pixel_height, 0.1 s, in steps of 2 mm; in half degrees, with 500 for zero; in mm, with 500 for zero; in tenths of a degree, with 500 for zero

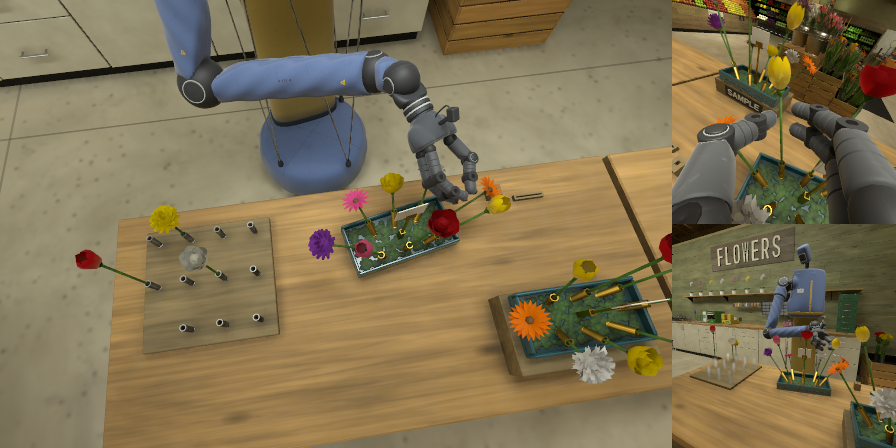R 260 689 332, 48 31 -82, -81 -20 -55, 17, tips 0 -21 177, 15 19 178, -15 19 178. Base. Camera 1711, -1 94 35, 100 1 0

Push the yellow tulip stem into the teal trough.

R455169525500500500502t500498500i500502500m500503500
